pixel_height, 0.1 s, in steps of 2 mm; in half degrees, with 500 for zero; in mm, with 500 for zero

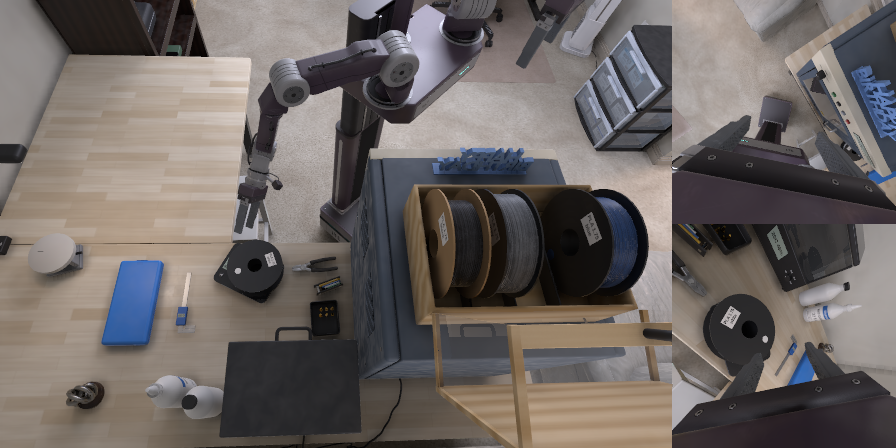R -253 1085 515, -27 64 -72, -24 -77 -60, 71. L 482 552 726, 0 100 0, -69 0 -72, 110. Camera 2093, 4 90 44, 100 -4 0

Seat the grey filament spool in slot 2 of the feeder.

R230227528503505506500 L536047770500500500500
